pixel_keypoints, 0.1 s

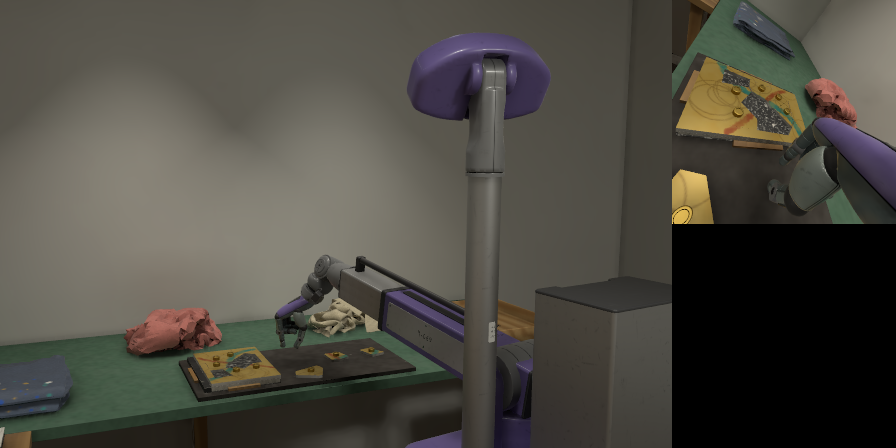R -125 320 1783, 1 99 12, -98 -1 21, 7, tips 15 29 122, 15 66 123, 6 36 86, -8 31 78, -18 32 70. Base. Camera 601, 0 -99 -12

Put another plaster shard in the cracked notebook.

R473608513477672513470672512t500500500i500500500m500500500r500499500l500500500 B500500500
